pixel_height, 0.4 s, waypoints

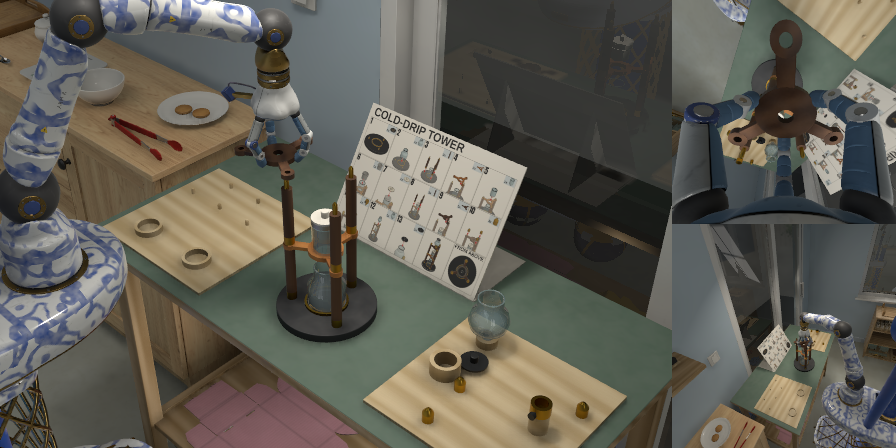R -125 905 1539, -1 100 1, 70 0 72, 63, tips 0 -39 146, 34 19 146, -34 20 146. Base. Camera 1256, -1 57 82, 100 1 0

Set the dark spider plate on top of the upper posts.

R317165347500500499485t500516495i479488493m521488493 B500500500
